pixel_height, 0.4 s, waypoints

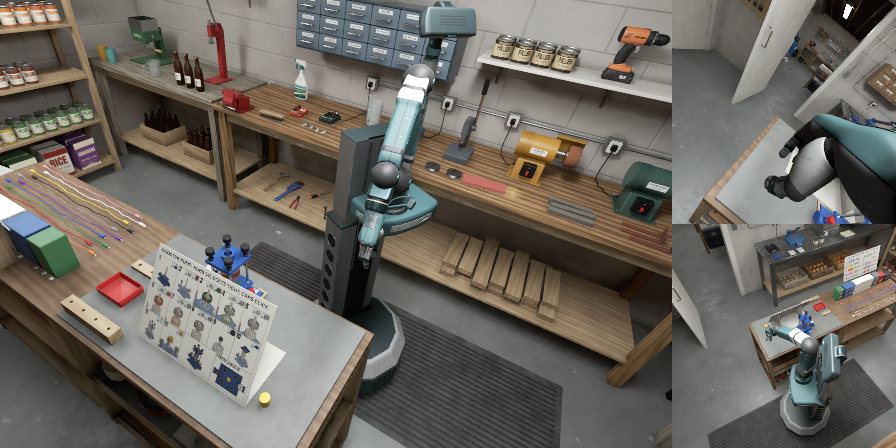R 158 686 733, 9 99 -5, -46 0 -89, 19, tips 15 23 124, 15 71 125, 7 43 74. Base. Camera 1008, 6 61 79, 100 -9 0

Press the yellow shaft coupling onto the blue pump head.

R369258323500499500501t500500500i499500500m500500500 B534499473
